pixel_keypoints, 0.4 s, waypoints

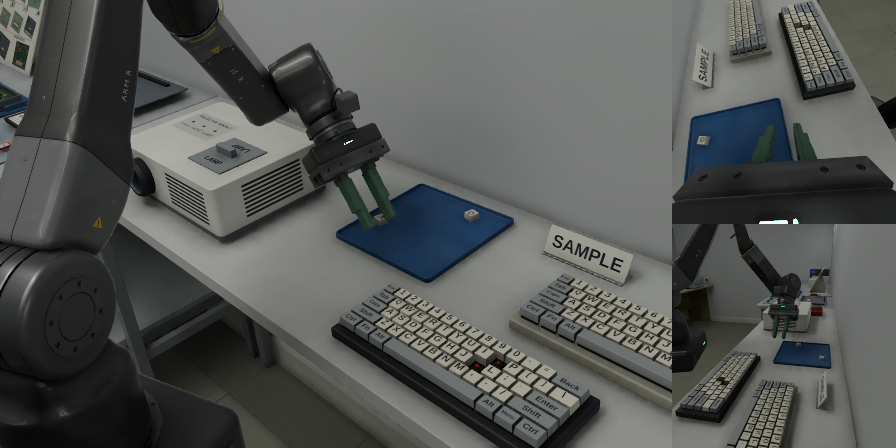R 57 -11 970, 46 89 -7, -82 39 -42, 26. Camera 573, -10 -85 -52

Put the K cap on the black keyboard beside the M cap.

R514355579555457580529471586
